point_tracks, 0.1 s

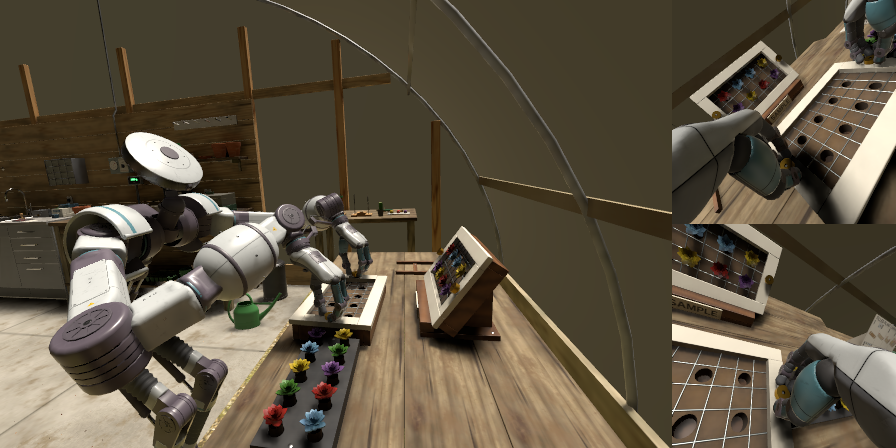R -19 223 809, 6 98 18, 75 7 -66, 20, tips 21 37 153, 34 79 155, 8 77 154. L 68 163 1118, 7 98 17, -77 -5 63, 14, tips 36 -42 152, 33 -84 155, 7 -70 152. Base. Camera 445, -6 -98 -18
0: (324.6, 265.1, 0.787)
1: (322.1, 308.0, 0.822)
2: (333.6, 312.0, 0.795)
3: (0.021, 0.037, 0.153)
4: (0.034, 0.079, 0.155)
5: (0.008, 0.077, 0.154)
10: (352.1, 235.9, 1.098)
11: (350.2, 268.3, 1.129)
12: (358.0, 269.7, 1.107)
13: (0.036, -0.042, 0.152)
14: (0.033, -0.084, 0.155)
15: (0.007, -0.070, 0.152)
base: (0.000, 0.000, 0.000)

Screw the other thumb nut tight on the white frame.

0: (324.7, 265.0, 0.788)
1: (320.6, 307.3, 0.827)
2: (335.4, 312.4, 0.793)
3: (0.021, 0.032, 0.153)
4: (0.034, 0.085, 0.155)
5: (0.009, 0.085, 0.154)
10: (351.8, 235.8, 1.096)
11: (348.2, 267.9, 1.132)
12: (359.5, 270.0, 1.100)
13: (0.028, -0.033, 0.153)
14: (0.033, -0.089, 0.155)
15: (0.008, -0.082, 0.153)
